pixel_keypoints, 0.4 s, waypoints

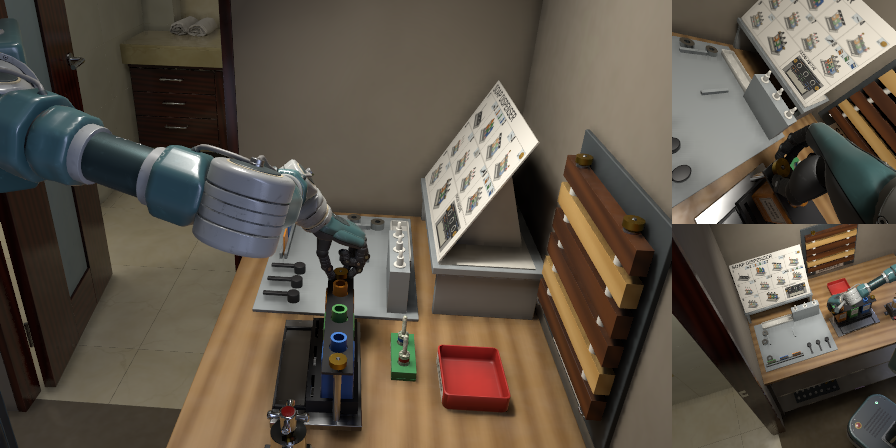R 7 88 1133, -3 88 47, 91 -17 38, 19, tips 14 30 124, 24 63 125, 6 66 125, -9 40 63, -21 39 57. Base. Camera 750, 2 -88 -47

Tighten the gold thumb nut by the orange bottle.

R505484501497566511509571490t502512496i499494498m500493498r500500498l501500498 B500500500
